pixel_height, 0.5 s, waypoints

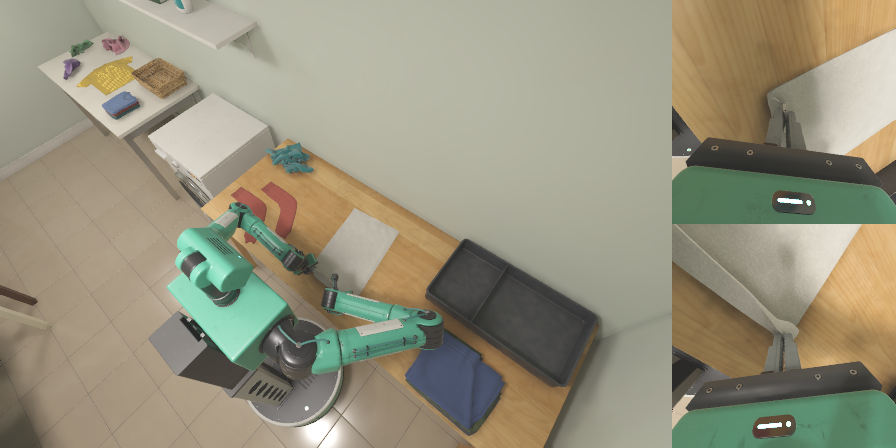R -63 1362 459, 25 93 28, 94 -31 17, 4. L -223 1361 626, 25 93 27, 86 -34 37, 7. Base. Camera 1415, -7 84 53, 100 8 0

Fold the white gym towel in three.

R345302045499497500497 L312267046502507502498 B500500500
